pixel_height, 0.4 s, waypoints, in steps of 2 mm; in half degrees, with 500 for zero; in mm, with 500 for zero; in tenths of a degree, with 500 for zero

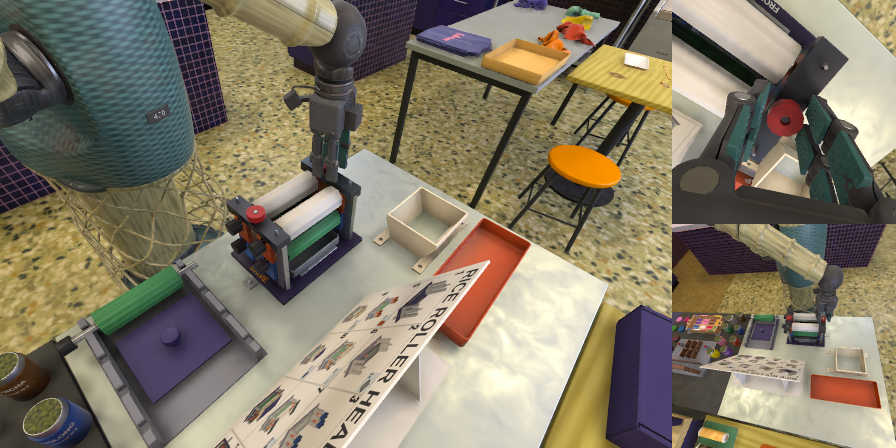R 9 397 531, 0 100 0, 40 0 92, 37. Base. Camera 1432, 4 73 68, 100 -5 0

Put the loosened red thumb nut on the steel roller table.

R329162518499603500500
